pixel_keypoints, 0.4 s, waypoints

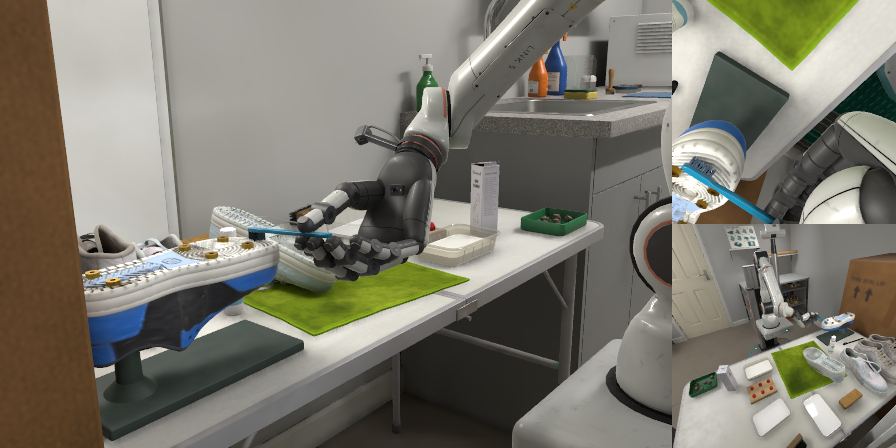R -29 13 789, -70 13 -70, 7 99 11, 0, tips 21 54 176, 29 74 177, 6 75 178, -18 75 173, -39 74 155. Base. Camera 1072, -3 -97 -24

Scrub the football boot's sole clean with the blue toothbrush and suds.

R544501495479508495480532495t506544478i499474487m501493497r502489495l500501500 B500500500
